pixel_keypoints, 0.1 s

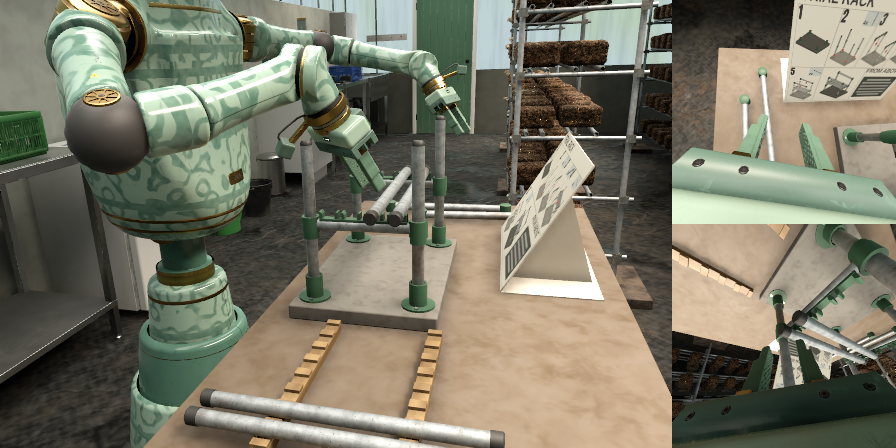R 55 -71 892, 49 70 52, -53 -23 82, 33. L 342 -257 1482, 53 85 -5, -52 28 -81, 44. Base. Camera 483, -4 -95 -30

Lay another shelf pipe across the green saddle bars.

R483372453532468446518458448 L600303500620360500628355500 B500500500
